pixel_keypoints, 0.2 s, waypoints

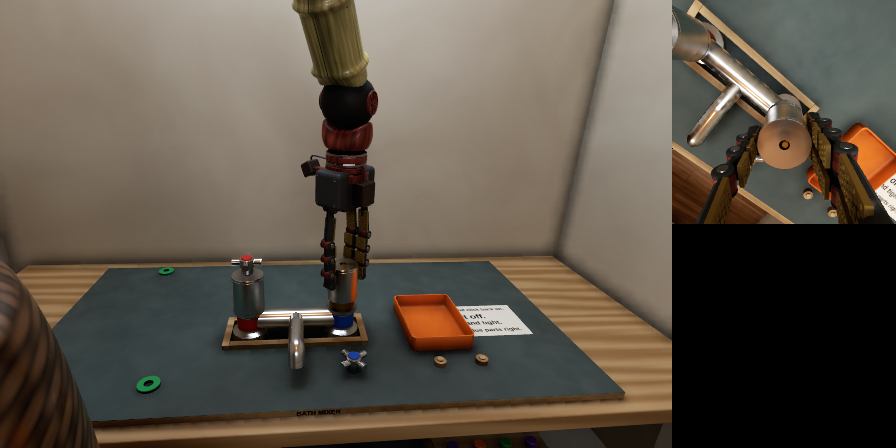R 11 80 699, -2 94 35, 66 -25 71, 51. Base. Camera 448, 3 -94 -34

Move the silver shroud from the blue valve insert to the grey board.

R509440482494551487517535479 B500500500
